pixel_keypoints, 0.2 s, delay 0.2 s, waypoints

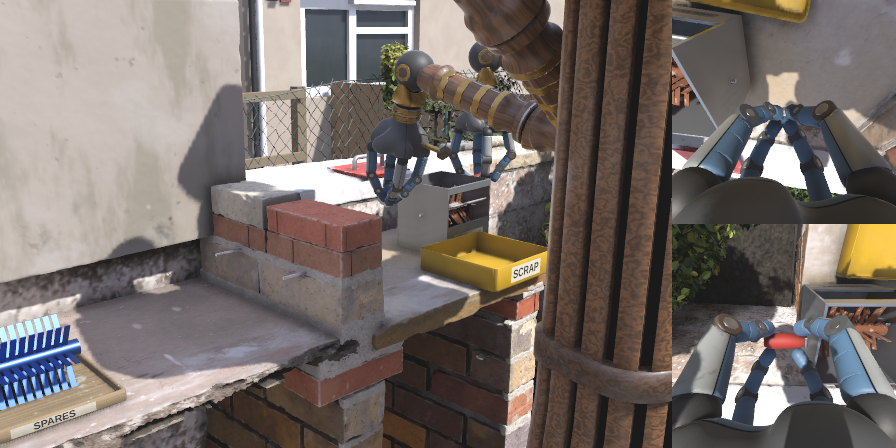R 354 -120 1752, 1 97 25, -100 0 3, 45, tips 0 -32 179, 32 0 179, 0 32 179, -32 0 179. L 117 -63 1573, -15 87 47, 7 48 -87, 12, tips 0 15 178, 13 0 179, 1 -16 177, -8 0 177. Base. Camera 488, -1 -97 -25

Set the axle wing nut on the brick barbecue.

R645352500657425500627425500t500500500i500500500m500500500r500500500 L564403503551480506551471502t500498499i497503498m500501500r502500499 B500500500
